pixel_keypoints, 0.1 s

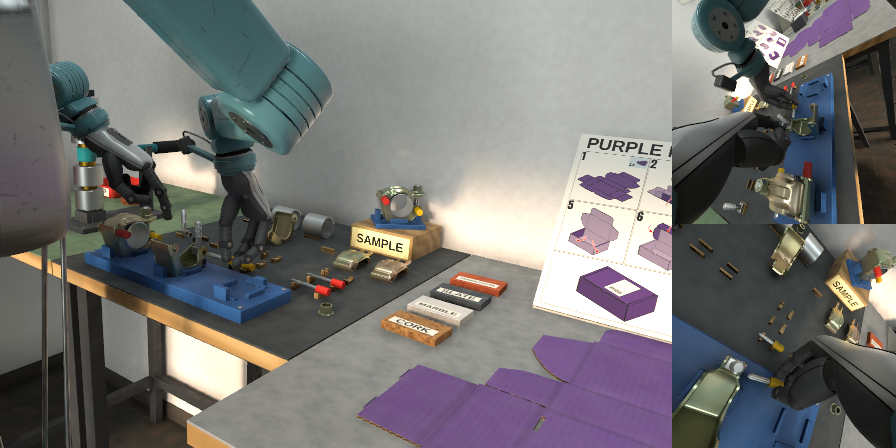R -167 52 896, -31 94 -16, 66 33 68, 3, tips 13 39 124, 22 61 126, 4 53 123. L -338 -20 924, -6 97 25, -99 -3 -11, 0, tips 33 -78 94, 29 -110 121, 5 -40 64. Base. Camera 335, 6 -97 -25

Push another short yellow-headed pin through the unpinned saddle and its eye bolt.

R419441499388543501397548497t501507498i499494498m500499500 L300380502296488503308489500t500500500i500499500m500500500 B500500500
